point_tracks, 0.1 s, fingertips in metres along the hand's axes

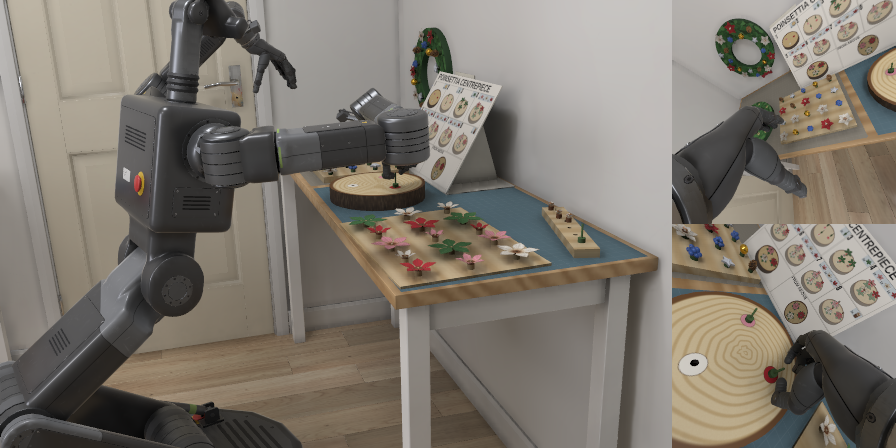R 153 -113 1775, 10 94 32, 65 -30 70, 13, tips 17 27 107, 17 66 107, 7 43 74, -10 41 66, -21 38 59. L -172 -386 2018, 5 95 30, -85 20 -48, 96, tips 15 12 123, 21 -106 124, 4 -106 125, -13 -107 122, -28 -104 102. Base. Camera 501, -5 -95 -30
0: (393.3, 129.5, 1.737)
1: (392.8, 178.9, 1.763)
2: (400.7, 175.5, 1.787)
3 thumb: (0.017, 0.027, 0.107)
4 index: (0.017, 0.066, 0.107)
5 middle: (0.007, 0.043, 0.074)
6 ring: (-0.010, 0.041, 0.066)
7 little: (-0.021, 0.038, 0.059)
10: (270.6, 41.9, 1.982)
11: (255.2, 88.0, 1.990)
12: (292.1, 83.6, 2.047)
13 thumb: (0.015, 0.012, 0.123)
14 index: (0.021, -0.106, 0.124)
15 middle: (0.004, -0.106, 0.125)
16 ring: (-0.013, -0.107, 0.122)
17 little: (-0.028, -0.104, 0.102)
base: (0.000, 0.000, 0.000)

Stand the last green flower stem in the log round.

0: (403.0, 122.3, 1.705)
1: (402.4, 172.7, 1.732)
2: (410.4, 169.5, 1.753)
3 thumb: (0.017, 0.028, 0.107)
5 middle: (0.007, 0.044, 0.074)
10: (270.5, 41.9, 1.982)
11: (255.1, 87.9, 1.990)
12: (291.9, 83.5, 2.047)
